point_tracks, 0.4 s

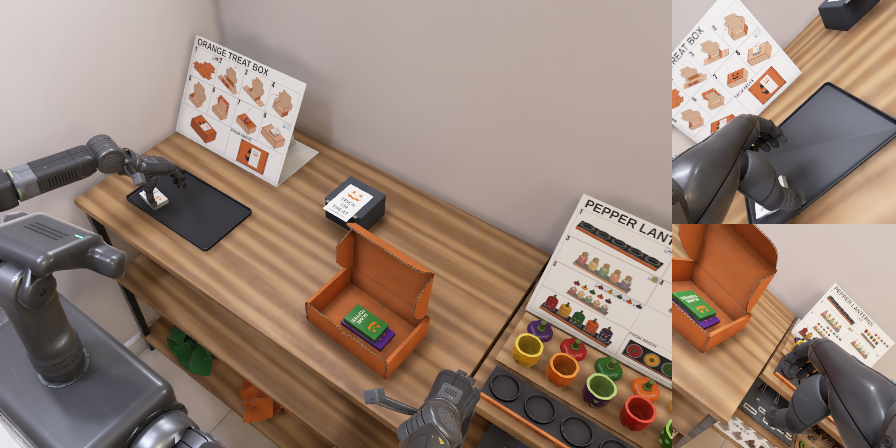R 191 326 1064, 9 55 83, 49 -75 45, 55, tips 15 12 124, 21 82 125, 4 82 126, -13 82 122, -27 85 109. L -438 -77 1535, 2 67 74, -72 53 -45, 69, tips 15 -5 125, 21 -88 126, 4 -88 125, -13 -89 122, -27 -91 109. Base. Camera 1958, -1 -68 -74
0: (445.0, 382.1, 0.964)
1: (432.2, 422.7, 1.047)
2: (449.2, 385.8, 1.080)
3: (0.015, 0.012, 0.124)
4: (0.021, 0.082, 0.125)
5: (0.004, 0.082, 0.126)
6: (-0.013, 0.082, 0.122)
7: (-0.027, 0.085, 0.109)
10: (155.2, 158.7, 1.446)
11: (152.1, 202.0, 1.515)
12: (180.9, 184.7, 1.555)
13: (0.015, -0.005, 0.125)
14: (0.021, -0.088, 0.126)
15: (0.004, -0.088, 0.125)
16: (-0.013, -0.089, 0.122)
17: (-0.027, -0.091, 0.109)
base: (0.000, 0.000, 0.000)

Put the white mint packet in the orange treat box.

0: (444.8, 381.6, 0.965)
1: (432.1, 422.3, 1.047)
2: (449.0, 385.4, 1.081)
5: (0.004, 0.082, 0.125)
7: (-0.027, 0.084, 0.109)
10: (137.6, 147.9, 1.489)
11: (135.4, 190.2, 1.559)
12: (164.1, 173.7, 1.598)
13: (0.015, -0.004, 0.125)
17: (-0.028, -0.091, 0.108)
